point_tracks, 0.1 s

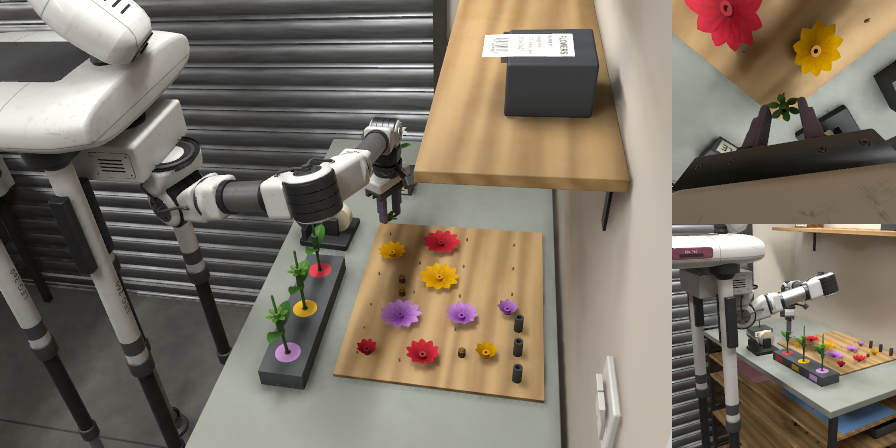R 131 -25 1554, 10 80 60, -69 49 -53, 37. Base. Camera 997, -10 -80 -60
0: (386.5, 170.8, 1.483)
1: (396.6, 207.0, 1.570)
2: (381.3, 218.3, 1.539)
base: (0.000, 0.000, 0.000)

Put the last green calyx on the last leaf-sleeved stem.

0: (377.5, 165.2, 1.435)
1: (388.0, 203.2, 1.521)
2: (372.7, 214.2, 1.491)
